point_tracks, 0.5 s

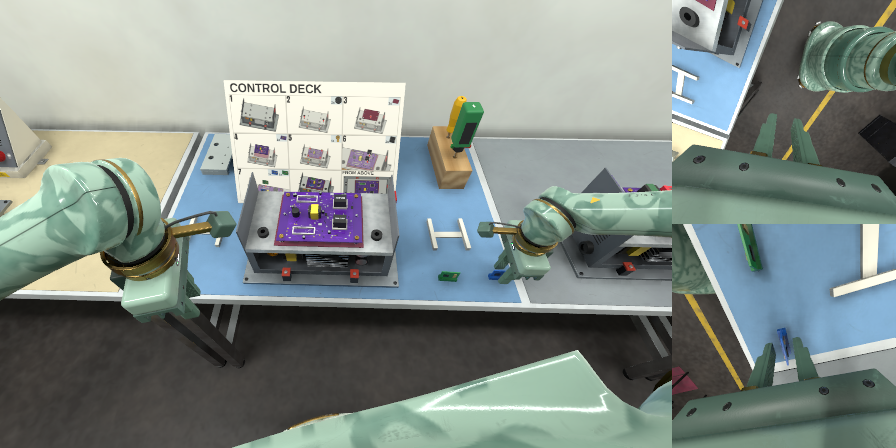R 369 106 685, 1 59 81, 5 -81 59, 26. L -209 110 443, 0 61 79, 23 77 -60, 22. Base. Camera 644, 0 -59 -80
0: (528.4, 241.7, 0.588)
1: (504.7, 280.6, 0.671)
2: (499.1, 262.0, 0.698)
10: (149.4, 255.5, 0.348)
11: (188.3, 313.8, 0.430)
12: (189.9, 287.0, 0.455)
base: (0.000, 0.000, 0.000)

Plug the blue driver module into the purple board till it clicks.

0: (527.2, 243.4, 0.592)
1: (502.0, 276.4, 0.683)
2: (499.7, 268.3, 0.695)
10: (149.1, 255.7, 0.348)
11: (188.1, 314.0, 0.430)
12: (189.7, 287.2, 0.455)
